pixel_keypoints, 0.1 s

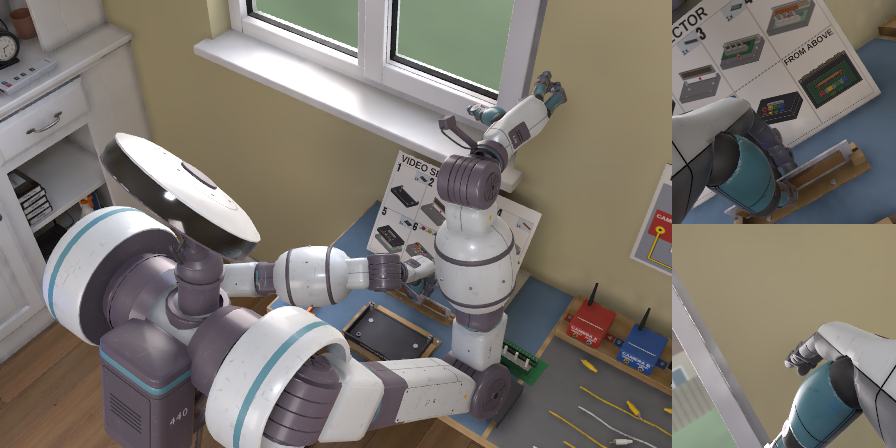R 326 -238 1377, 4 -51 86, 91 -34 -24, 119, tips 21 -14 152, 30 130 154, 6 130 155. L 219 184 1932, 10 63 77, -60 66 -46, 6, tips 21 -44 154, 34 -70 155, 9 -70 155. Base. Camera 1549, -1 -71 -71

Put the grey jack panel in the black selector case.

R684346500t500500500 L582563500581606501584600499t501490497i499504498m500502498 B500500500
